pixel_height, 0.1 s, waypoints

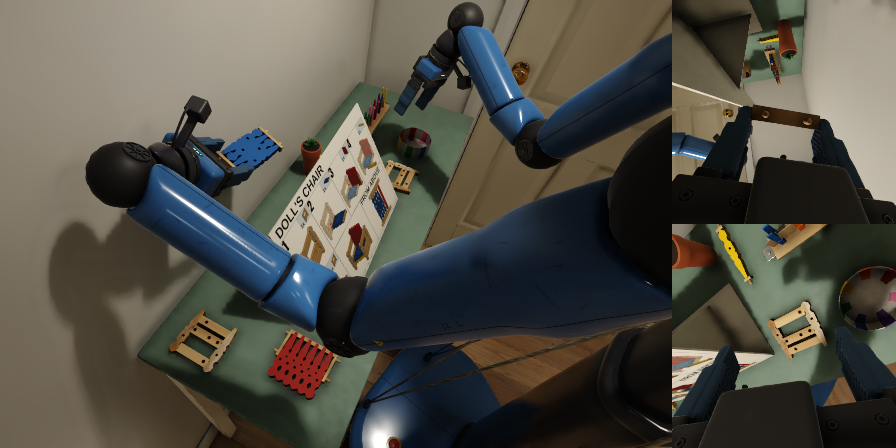R 231 576 848, -34 94 -6, 68 29 68, 94. L -152 453 484, 33 57 75, -77 -30 56, 59. Base. Camera 784, 5 79 62, 100 -6 0

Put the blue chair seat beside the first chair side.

R410105207500500499500 L229159331500500500491 B503484502
